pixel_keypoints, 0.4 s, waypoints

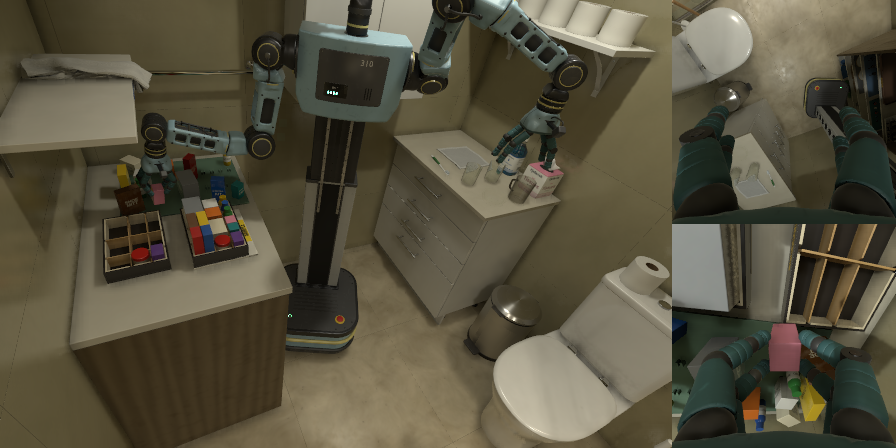R -583 -117 1160, -28 72 64, -79 21 -58, 28, tips 19 -21 131, 19 23 131, -19 23 131, -19 -22 131. L 496 -177 945, -13 76 64, -99 -10 -8, 112, tips 19 66 131, 19 -66 131, -19 -66 131, -19 66 131. Base. Camera 863, 13 -76 -64

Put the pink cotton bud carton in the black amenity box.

R307440424322488424310491435t500505499i500492498m500492498r500506498 L706336500 B500500500
